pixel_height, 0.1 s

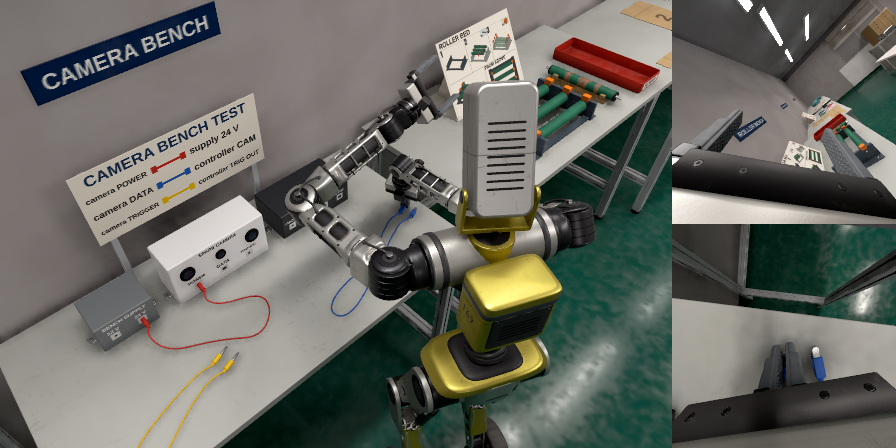R 188 1266 1307, 12 97 23, 87 0 -49, 7. L 254 757 1247, 72 -28 63, 52 82 -23, 110. Base. Camera 1281, -3 72 69, 100 4 0

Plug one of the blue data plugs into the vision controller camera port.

R404202015500500500493 L427093473448493469500 B500500500
